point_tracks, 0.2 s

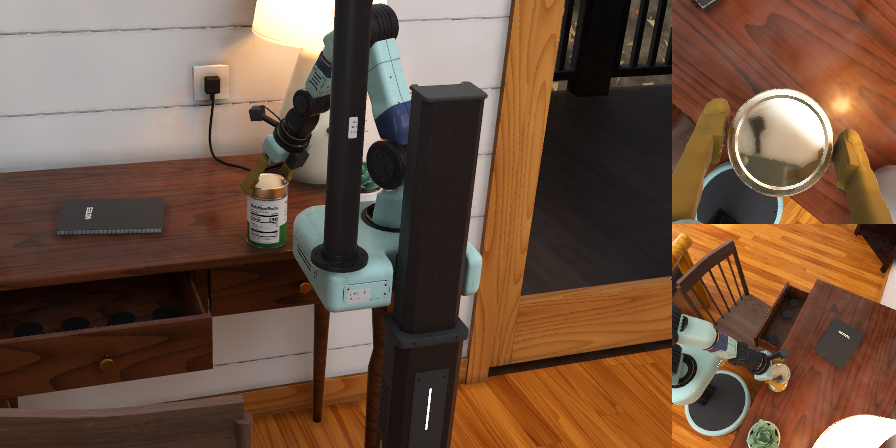R -134 -87 1846, -41 59 70, 71 -28 65, 84. Camera 991, 5 -90 -43
0: (289.3, 138.1, 1.762)
1: (245.4, 185.1, 1.812)
2: (286.0, 171.9, 1.879)

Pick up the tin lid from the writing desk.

0: (288.8, 142.4, 1.766)
1: (247.2, 188.9, 1.819)
2: (284.4, 176.8, 1.880)
